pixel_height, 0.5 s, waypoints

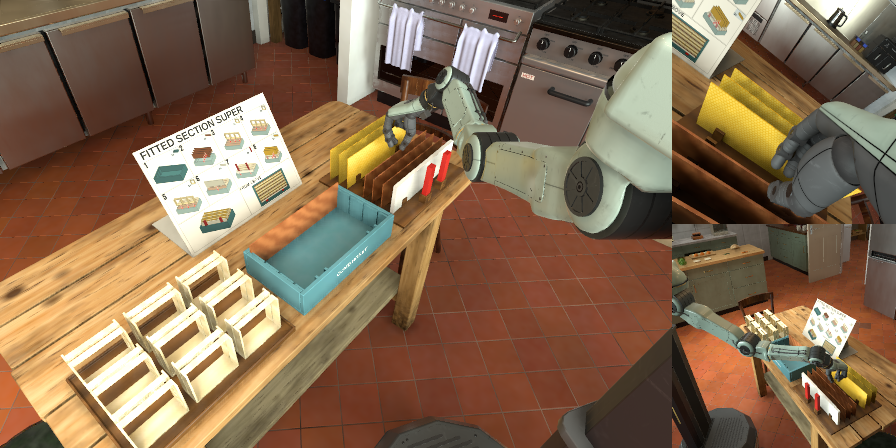R 209 739 1140, -1 100 0, -76 -1 64, 15, tips 20 39 149, 30 73 150, 8 73 150, -14 48 80. Base. Camera 871, 2 69 72, 100 -2 0

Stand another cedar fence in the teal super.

R395151098501500500501t500500500i500500500m500500500r500500500 B500500500
